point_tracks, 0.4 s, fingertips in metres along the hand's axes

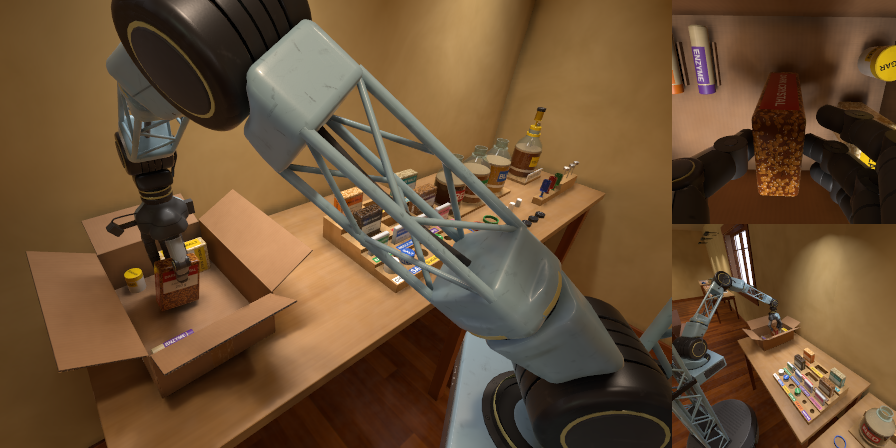R -368 94 817, -4 84 54, -63 -44 64, 35, tips 0 -34 177, 30 38 178, 0 24 179, -30 38 178. Base. Camera 667, 5 -84 -54
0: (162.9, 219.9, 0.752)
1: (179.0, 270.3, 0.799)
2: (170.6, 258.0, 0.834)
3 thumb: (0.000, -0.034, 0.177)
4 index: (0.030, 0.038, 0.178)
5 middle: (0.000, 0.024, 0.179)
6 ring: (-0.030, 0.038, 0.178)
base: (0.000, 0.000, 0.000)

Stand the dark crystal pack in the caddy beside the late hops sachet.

0: (157.8, 200.5, 0.726)
1: (173.4, 252.0, 0.779)
2: (167.3, 243.3, 0.804)
3 thumb: (0.000, -0.029, 0.175)
5 middle: (0.000, 0.021, 0.177)
6 ring: (-0.030, 0.039, 0.178)
